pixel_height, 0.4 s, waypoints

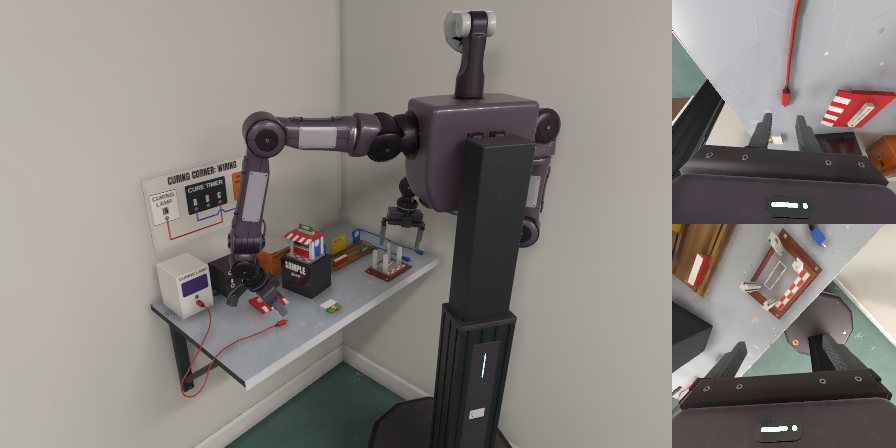R 206 677 1381, -14 99 -1, 99 14 3, 110. L -177 766 1135, 39 88 28, -59 0 81, 34. Base. Camera 828, -1 40 92, 100 1 0

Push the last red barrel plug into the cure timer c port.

R398242151 L279320017500499500500 B500500500
